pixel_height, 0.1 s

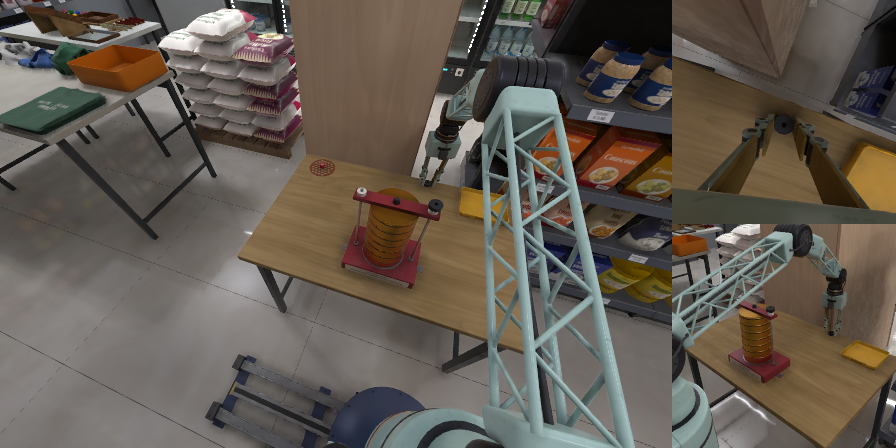R 444 824 907, 0 100 0, 99 0 -11, 37. Base. Camera 854, 0 79 62, 100 0 0

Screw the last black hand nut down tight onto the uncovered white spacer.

R427178046500487500497 B500500500
